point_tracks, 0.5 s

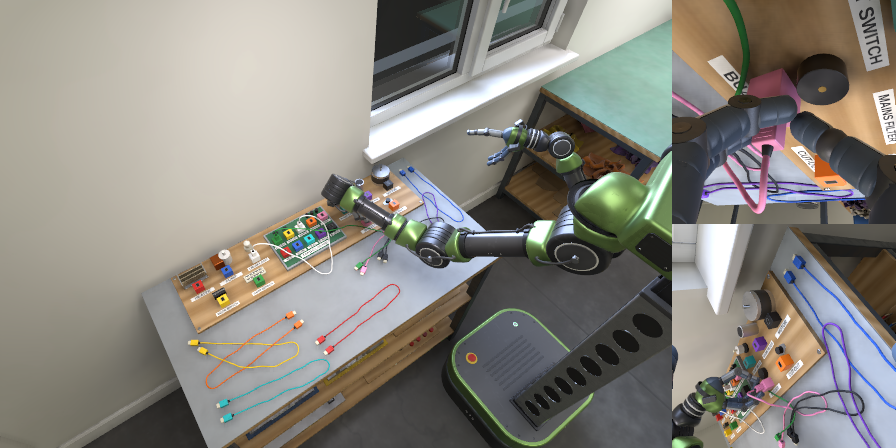R 496 -262 1410, -68 9 72, 64 54 54, 126, tips 0 -75 145, 12 74 146, -12 74 146. L 99 -33 1463, 45 57 69, -3 -76 64, 8, tips 0 12 142, 12 -1 140, -12 -24 148. Base. Camera 1995, -2 -61 -79
0: (516.3, 137.4, 1.324)
1: (470.9, 131.7, 1.371)
2: (490.5, 159.4, 1.450)
3: (0.000, -0.075, 0.145)
4: (0.012, 0.074, 0.146)
5: (-0.012, 0.074, 0.146)
10: (348.6, 192.5, 1.379)
11: (362.8, 210.5, 1.472)
12: (363.4, 216.6, 1.453)
13: (0.000, 0.012, 0.142)
14: (0.012, -0.001, 0.140)
15: (-0.012, -0.024, 0.148)
base: (0.000, 0.000, 0.000)

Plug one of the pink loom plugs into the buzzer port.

0: (516.1, 137.5, 1.324)
1: (470.8, 131.8, 1.372)
2: (490.3, 159.5, 1.450)
5: (-0.012, 0.074, 0.147)
10: (348.6, 193.1, 1.380)
11: (362.5, 208.9, 1.479)
12: (363.6, 219.5, 1.447)
13: (0.000, 0.022, 0.145)
14: (0.012, -0.032, 0.149)
15: (-0.012, -0.019, 0.146)
